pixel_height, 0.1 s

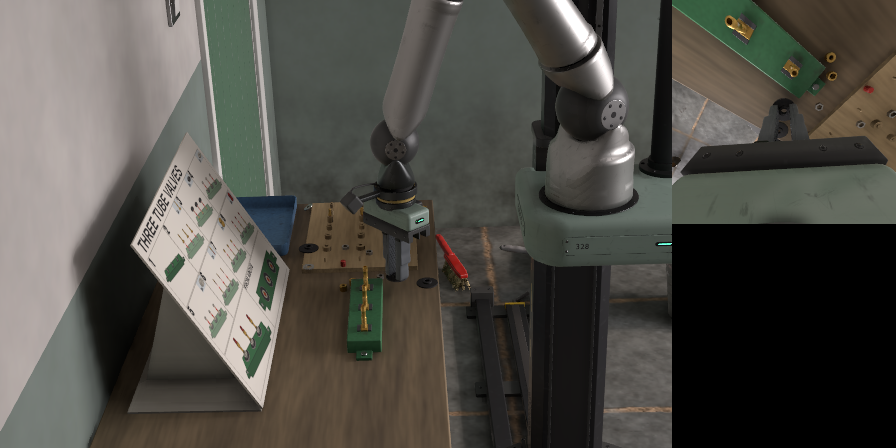R 51 851 1639, -2 100 -1, -63 -1 78, 15. Base. Camera 893, -2 42 91, 100 6 0

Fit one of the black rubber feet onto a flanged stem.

R387267065498513507495 B500500500
